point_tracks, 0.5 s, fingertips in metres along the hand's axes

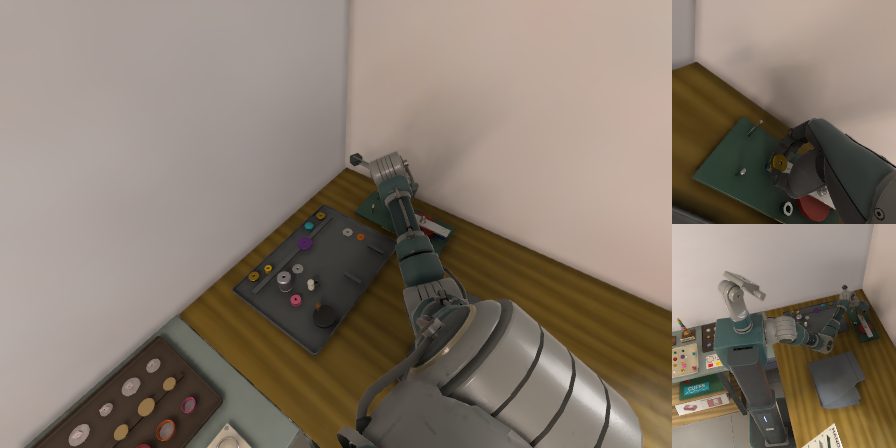R 168 -62 894, -1 66 75, 60 -60 53, 19, tips 15 29 124, 24 63 125, 6 63 125, -9 41 57, -21 40 52. Base. Head -46 48. Camera 682, 0 -67 -75
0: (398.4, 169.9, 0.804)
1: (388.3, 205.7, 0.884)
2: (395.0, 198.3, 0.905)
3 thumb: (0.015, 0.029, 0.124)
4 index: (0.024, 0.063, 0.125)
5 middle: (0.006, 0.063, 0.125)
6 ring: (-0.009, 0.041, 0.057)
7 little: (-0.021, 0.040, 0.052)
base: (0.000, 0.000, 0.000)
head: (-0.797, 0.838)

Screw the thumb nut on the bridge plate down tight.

0: (398.3, 169.8, 0.805)
1: (387.4, 202.3, 0.893)
2: (395.7, 201.6, 0.896)
3 thumb: (0.015, 0.030, 0.123)
5 middle: (0.006, 0.063, 0.124)
6 ring: (-0.010, 0.041, 0.057)
7 little: (-0.021, 0.041, 0.051)
